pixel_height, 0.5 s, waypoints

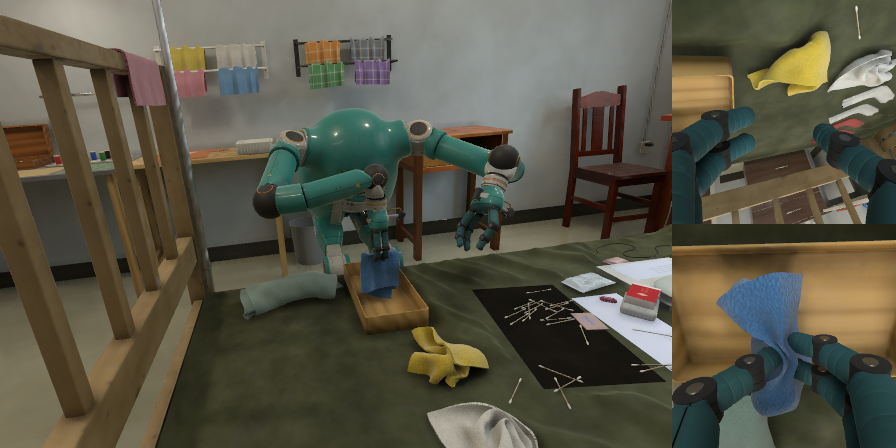R 96 454 1025, 1 100 -1, 18 -1 -98, 4, tips 0 -11 144, 12 10 146, -12 10 146. L 311 364 861, -44 79 -43, 32 -31 -90, 45, tips 0 31 146, 12 -30 147, -12 -30 146. Base. Camera 597, -2 32 95, 100 6 0

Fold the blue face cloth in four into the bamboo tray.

R382259149505499501496t500506498i500495498m500496499 L472243233t500500500i500500500m500500500
